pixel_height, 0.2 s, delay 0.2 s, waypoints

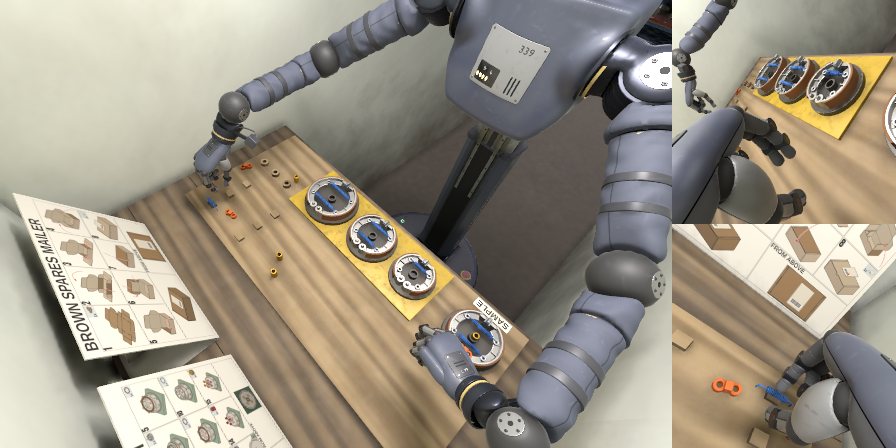R -296 701 585, 1 100 -1, -76 0 -65, 7, tips 15 31 125, 16 62 126, 6 43 74, -10 40 66, -21 39 60. L 203 656 135, -17 97 17, 24 21 -95, 31, tips 15 -24 124, 24 -70 125, 7 -70 126, -10 -40 66, -22 -39 60. Base. Camera 800, 3 83 55, 100 -3 0

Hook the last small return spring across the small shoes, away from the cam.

R203187071501499501499t500500499i499500500m500500500r500499499l500500500 L428354144500499500499t500500500i500501500m500500500r500500499l500500500 B500500500
